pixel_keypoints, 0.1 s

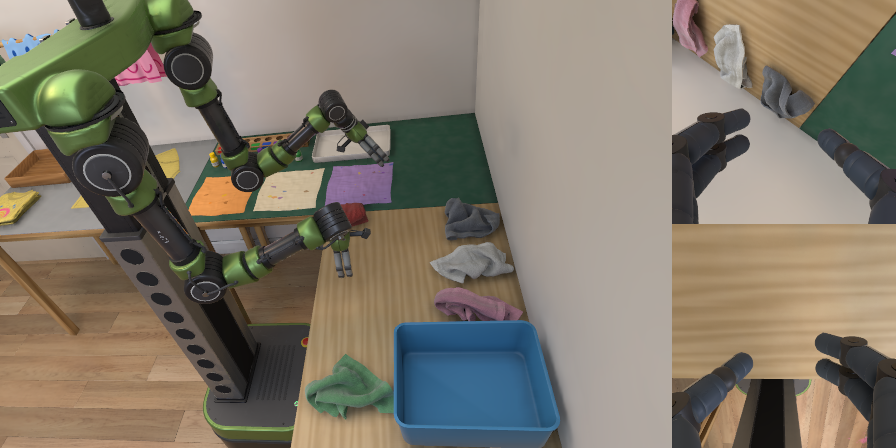R 27 114 1273, 16 74 65, 2 66 -75, 50, tips 0 -34 145, 12 33 147, -12 33 147. L 145 -209 1437, 69 71 16, 0 -21 98, 54, tips 0 36 145, 12 -35 147, -12 -35 146. Base. Camera 1062, -17 -73 -66

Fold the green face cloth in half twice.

R501535477508570475508595478t500502500i500497500m500497500 L516366497541405497546401490t500500500i500499500m500500500 B500500500
